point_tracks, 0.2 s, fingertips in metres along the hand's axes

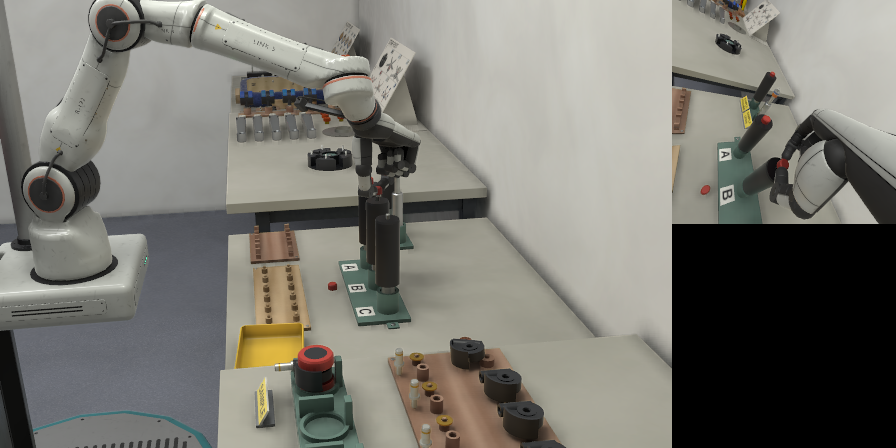R 87 -60 1539, 5 93 38, 56 -34 76, 6, tips 25 47 155, 26 83 156, 9 64 89, -15 61 79, -31 59 72. Base. Camera 701, -3 -94 -35
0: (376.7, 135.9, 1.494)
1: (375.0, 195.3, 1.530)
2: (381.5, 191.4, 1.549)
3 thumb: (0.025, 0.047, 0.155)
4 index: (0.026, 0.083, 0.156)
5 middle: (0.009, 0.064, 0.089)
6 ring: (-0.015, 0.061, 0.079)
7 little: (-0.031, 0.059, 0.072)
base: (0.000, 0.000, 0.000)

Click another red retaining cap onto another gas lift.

0: (376.7, 137.3, 1.495)
1: (375.7, 196.3, 1.533)
2: (380.8, 193.2, 1.548)
3 thumb: (0.026, 0.053, 0.152)
4 index: (0.027, 0.076, 0.153)
5 middle: (0.009, 0.064, 0.090)
6 ring: (-0.015, 0.062, 0.079)
